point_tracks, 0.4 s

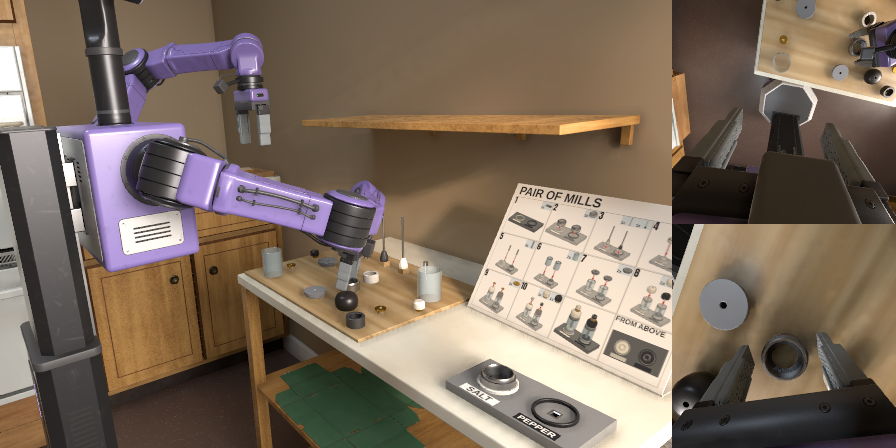R 27 137 1255, -20 93 32, 32 -24 92, 74. L -206 -214 1273, 5 97 24, 60 17 -78, 94. Base. Camera 475, -5 -97 -24
0: (356.3, 233.8, 1.217)
1: (340.0, 284.7, 1.212)
2: (351.3, 271.7, 1.298)
10: (249.4, 89.6, 1.244)
11: (264.8, 139.4, 1.228)
12: (243.5, 137.8, 1.318)
base: (0.000, 0.000, 0.000)

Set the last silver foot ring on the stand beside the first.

0: (356.4, 234.6, 1.217)
1: (342.3, 283.1, 1.228)
2: (349.5, 274.7, 1.283)
10: (249.3, 89.6, 1.244)
11: (264.7, 139.4, 1.228)
12: (243.5, 137.8, 1.318)
